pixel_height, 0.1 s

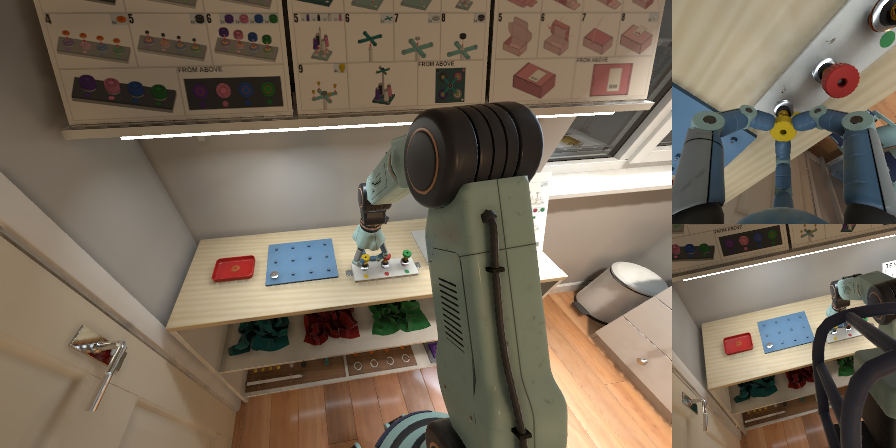R 96 601 496, -1 100 1, 36 1 -93, 22, tips 0 -19 132, 16 9 132, -17 9 132. Base. Head -25 42. Camera 666, 0 67 74, 100 0 0

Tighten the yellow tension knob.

R364258064500501500485t500505498i492496494m508495495 B500500500
